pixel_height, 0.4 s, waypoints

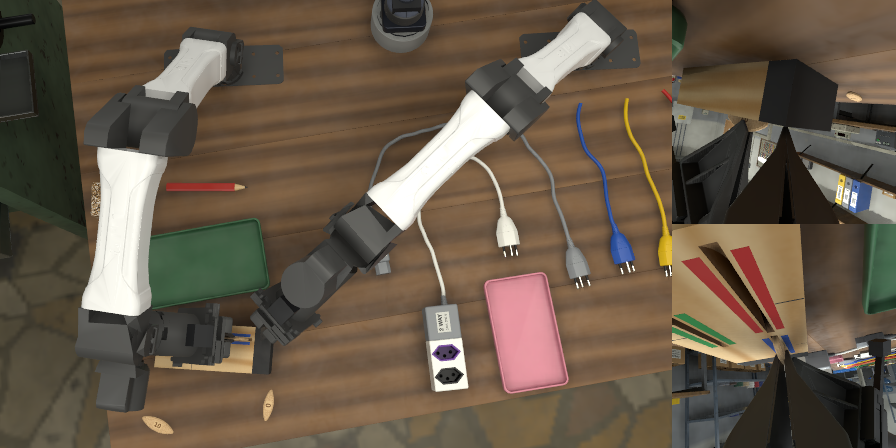R -158 1005 11, 72 69 -5, 6 1 100, 3. L -99 1008 16, -65 49 -58, 67 -1 -75, 0. Camera 1064, 0 98 18, 100 0 0

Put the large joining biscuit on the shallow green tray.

R225337065500500500497 L266333056500500500500
